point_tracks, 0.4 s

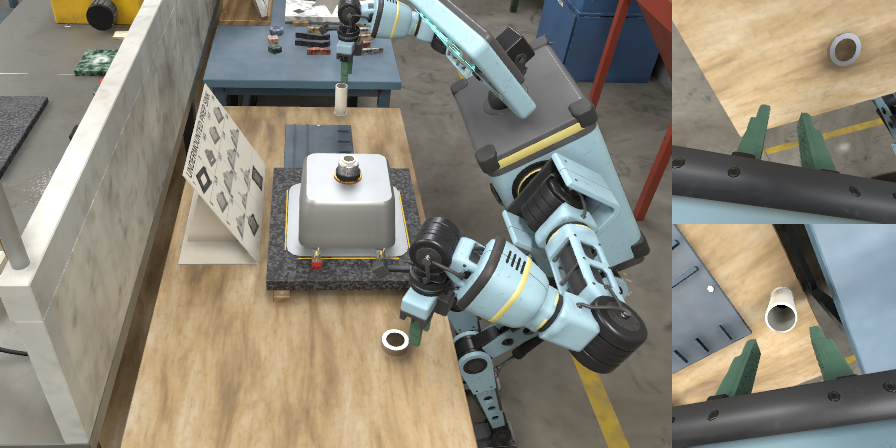R 34 -475 2055, -3 77 63, 23 -61 76, 55. L 151 194 1169, -4 77 64, 50 -54 68, 31. Base. Camera 1076, 3 -77 -63
0: (347.2, 37.4, 1.979)
1: (343.0, 78.7, 2.026)
2: (348.1, 68.4, 2.083)
10: (427.2, 283.1, 1.093)
11: (424.4, 321.4, 1.186)
12: (412.9, 339.7, 1.152)
base: (0.000, 0.000, 0.000)

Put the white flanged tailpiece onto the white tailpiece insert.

0: (345.8, 39.3, 1.981)
1: (341.7, 80.4, 2.030)
2: (346.8, 70.0, 2.086)
10: (427.3, 283.0, 1.093)
11: (424.5, 321.3, 1.186)
12: (413.0, 339.6, 1.152)
